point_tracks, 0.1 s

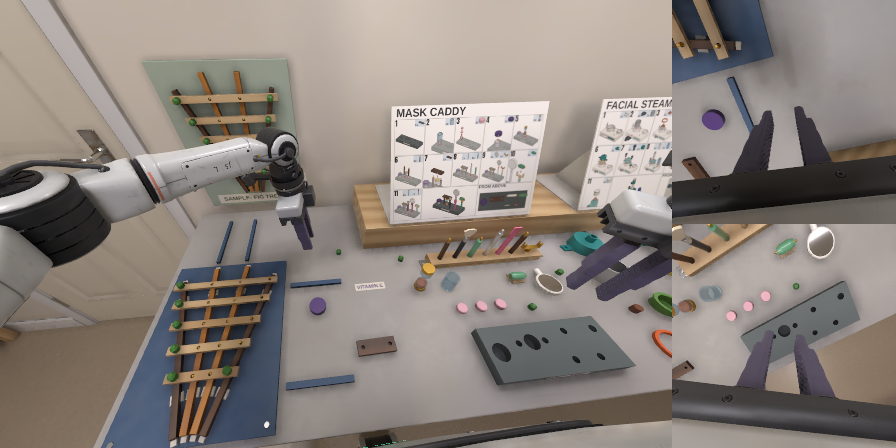R 430 105 379, 0 70 71, 86 36 -36, 30. L -74 41 592, 13 71 70, 0 -70 71, 30. Base. Head -7 45. Camera 540, 0 -71 -71
0: (662.7, 238.4, 0.294)
1: (571.0, 278.1, 0.388)
2: (608.4, 291.8, 0.370)
10: (295.3, 203.6, 0.508)
11: (307.7, 231.4, 0.609)
12: (306.0, 245.7, 0.574)
base: (0.000, 0.000, 0.000)
head: (-0.127, 0.784)

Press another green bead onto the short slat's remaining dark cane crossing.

0: (662.7, 238.5, 0.294)
1: (570.9, 278.2, 0.388)
2: (608.3, 291.9, 0.370)
10: (316.6, 203.3, 0.526)
11: (325.7, 229.9, 0.628)
12: (325.6, 243.7, 0.593)
